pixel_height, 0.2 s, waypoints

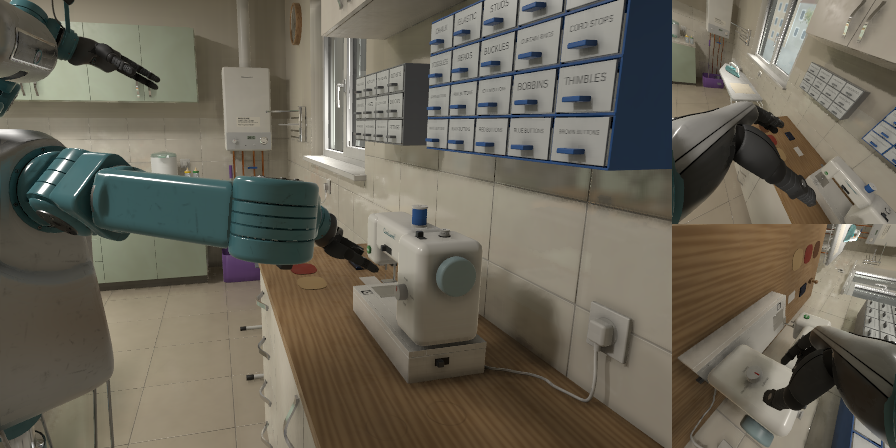R 65 270 859, 85 53 -4, -6 17 98, 31, tips 15 15 124, 15 78 125, 7 44 74. L -419 -98 1043, 88 47 -6, -2 -9 -100, 96, tips 15 12 123, 21 -106 124, 4 -106 125. Camera 503, 0 21 98, 100 0 0

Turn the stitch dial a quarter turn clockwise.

R368273213492490486499t500500500i500500500m500500500 L142075601
